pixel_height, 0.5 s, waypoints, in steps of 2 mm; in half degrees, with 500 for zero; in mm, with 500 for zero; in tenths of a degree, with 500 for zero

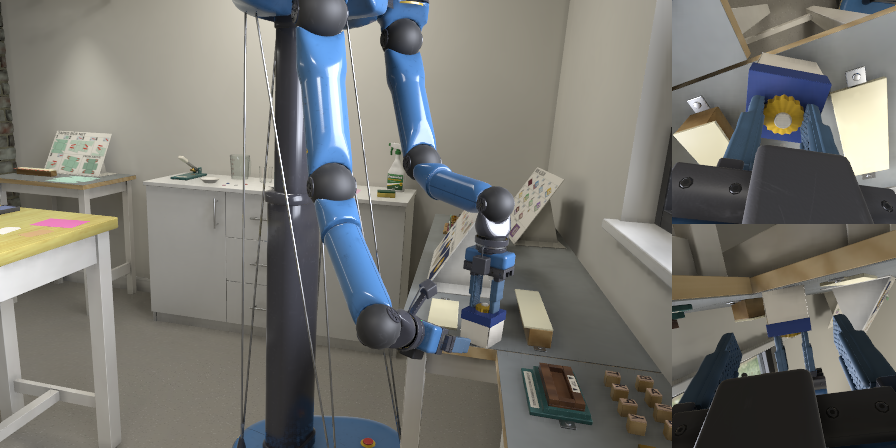R 230 441 959, 65 37 66, -71 0 70, 88. L 343 411 1073, 0 100 0, -72 0 69, 37. Base. Camera 1318, 1 22 98, 100 -4 0

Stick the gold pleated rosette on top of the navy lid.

R442336438 L483305451500500500513 B500500500
